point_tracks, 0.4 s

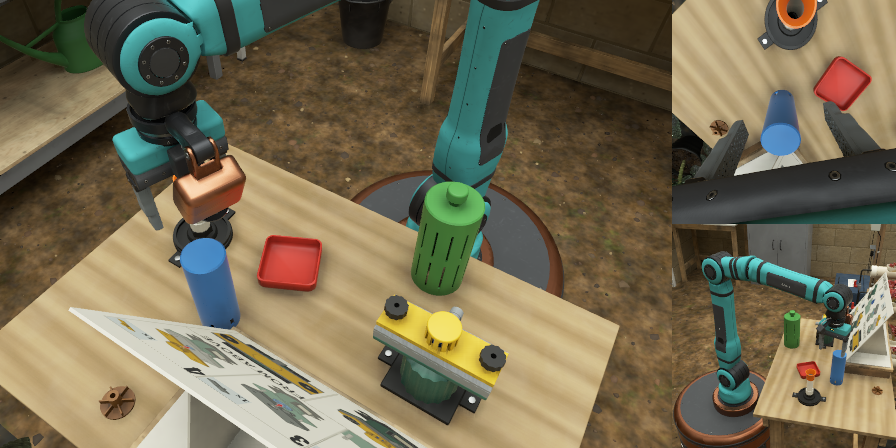R -183 -28 681, -1 65 76, 80 -46 40, 82. Camera 695, 1 -65 -76
0: (166.8, 125.7, 0.590)
1: (150.2, 219.3, 0.661)
2: (224.0, 183.4, 0.702)

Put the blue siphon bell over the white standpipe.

0: (176.4, 166.5, 0.570)
1: (161.3, 262.5, 0.637)
2: (231.1, 216.6, 0.684)
